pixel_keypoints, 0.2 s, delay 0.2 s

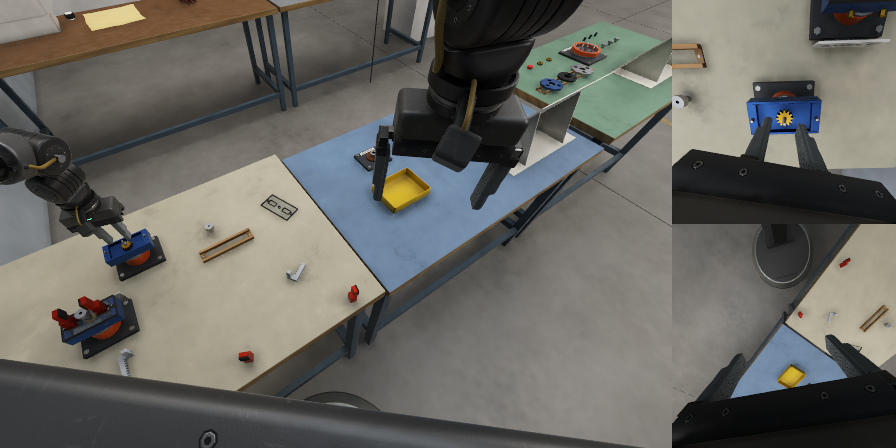R 113 -38 362, 0 59 81, -99 -9 7, 110. L -576 34 776, 0 59 81, -95 26 -19, 33. Camera 763, 0 -59 -81

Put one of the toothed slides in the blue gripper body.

R624319500 L260491438281539445300530446
